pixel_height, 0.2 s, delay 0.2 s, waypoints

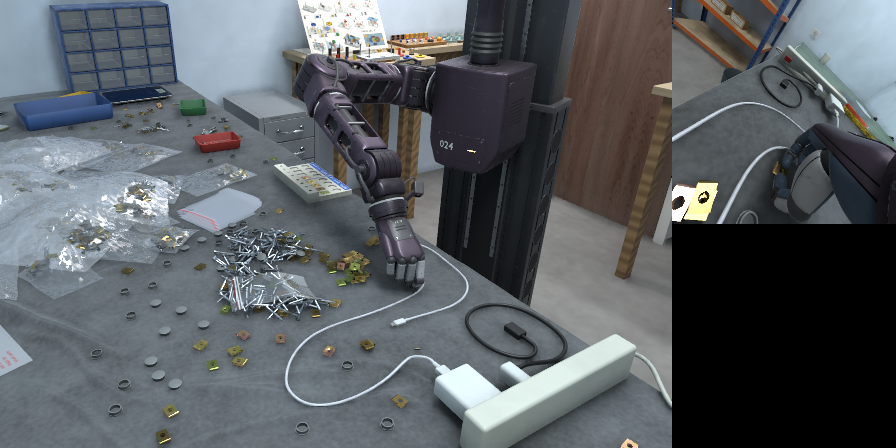R 122 515 787, 0 100 0, 39 0 -92, 3, tips 15 27 90, 15 48 91, 5 36 56, -9 34 51, -18 33 45. Base. Camera 512, 0 45 89, 100 -1 0

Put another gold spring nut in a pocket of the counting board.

R405280003500501500498t500503499i500498499m500501500r500501499l500501499 B500500500
